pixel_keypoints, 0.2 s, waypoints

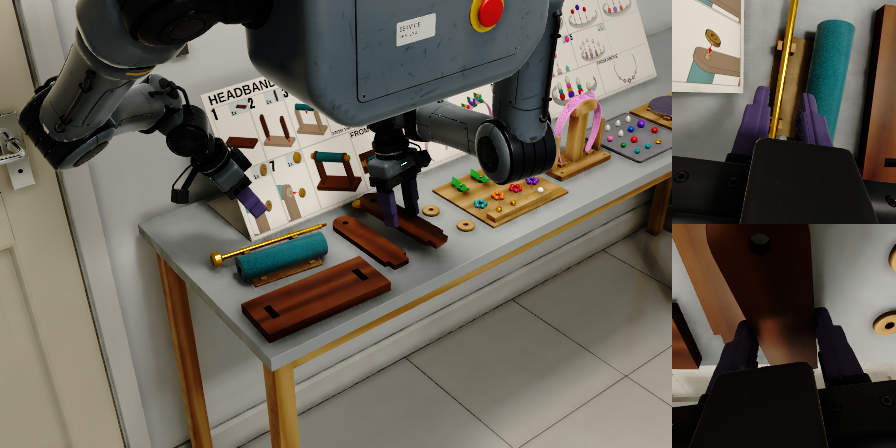R 126 -19 1577, 17 90 41, 68 -41 61, 51. L -152 -35 1516, 47 58 66, 47 47 -75, 26. Base. Camera 909, -3 -84 -55

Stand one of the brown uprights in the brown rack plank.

R542396444527492458542469461 L381409500 B500500500
